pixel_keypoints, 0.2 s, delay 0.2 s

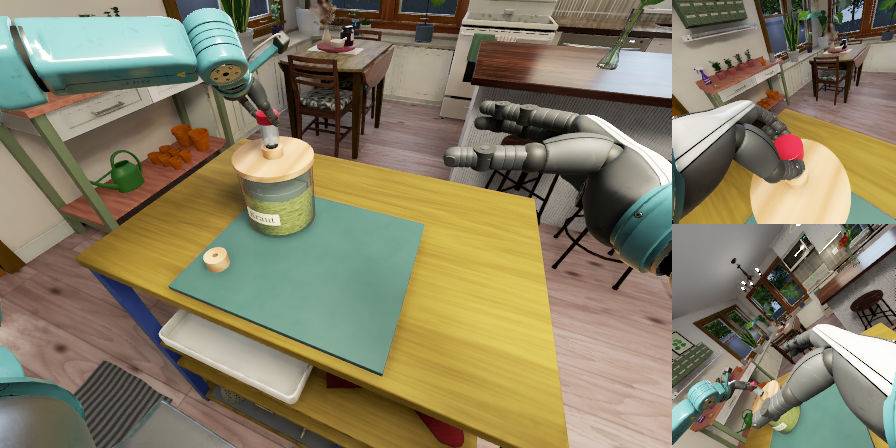R 133 -86 279, -83 -32 45, 55 -54 64, 96, tips 15 -12 123, 21 106 124, 4 106 125. L -143 -222 614, 35 41 84, 61 58 -54, 37, tips 19 -20 124, 23 -72 125, 4 -73 125. Camera 532, 0 -74 -67

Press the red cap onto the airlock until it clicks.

R799402513619397512650334510 L397281529436358532428348514t499473492i498519495m500511497
